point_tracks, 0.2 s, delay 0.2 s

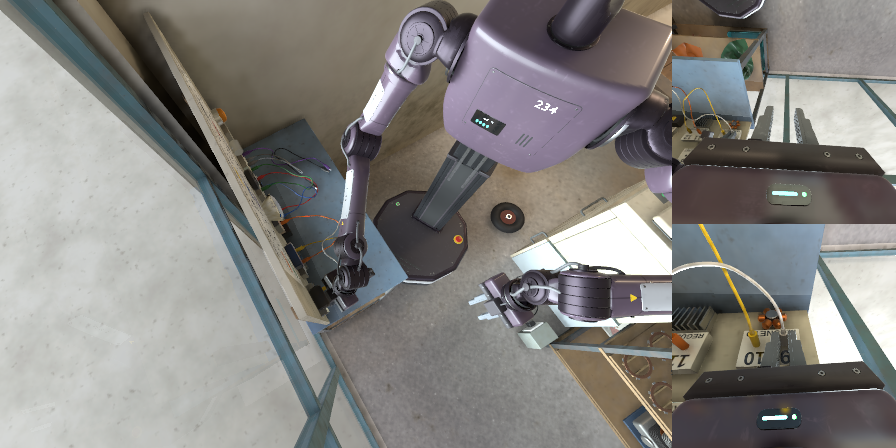R -19 239 993, -31 50 80, 55 79 -28, 11. L 362 213 801, -22 43 87, 46 84 -30, 30. Base. Camera 1125, -4 -32 -95
0: (341.6, 286.1, 0.896)
1: (326.3, 295.1, 0.997)
2: (331.7, 303.6, 0.989)
10: (512.2, 296.5, 0.696)
11: (484.2, 316.6, 0.794)
12: (472.5, 298.5, 0.809)
base: (0.000, 0.000, 0.000)

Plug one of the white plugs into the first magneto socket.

0: (343.2, 287.0, 0.902)
1: (325.2, 298.1, 0.996)
2: (328.3, 303.8, 0.990)
10: (511.5, 296.6, 0.697)
11: (483.8, 316.6, 0.794)
12: (472.1, 298.5, 0.809)
